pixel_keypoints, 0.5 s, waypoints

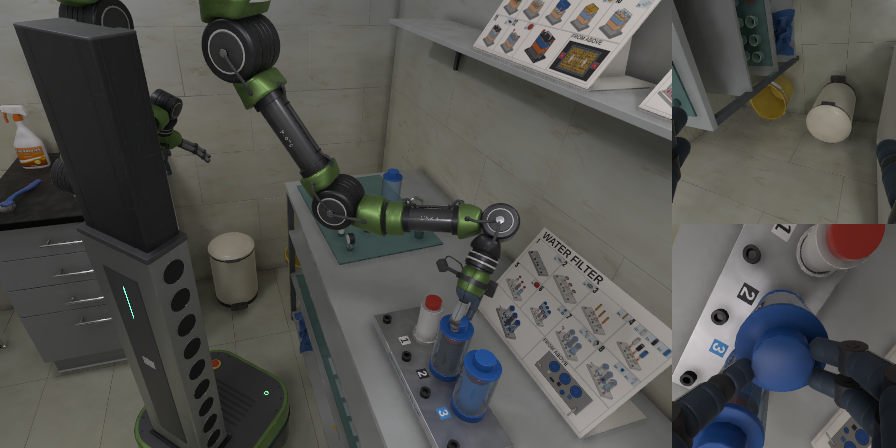R 277 211 913, -5 81 59, 60 -45 66, 36, tips 0 -28 145, 12 25 146, -12 23 146. L -516 -207 1430, 31 60 74, -94 32 13, 126, tips 0 75 145, 12 -74 147, -12 -74 147. Base. Camera 883, 4 -83 -56

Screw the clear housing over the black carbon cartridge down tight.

R637579505625658489620618517t500488500i500511501m500513501 L331371500 B500500500
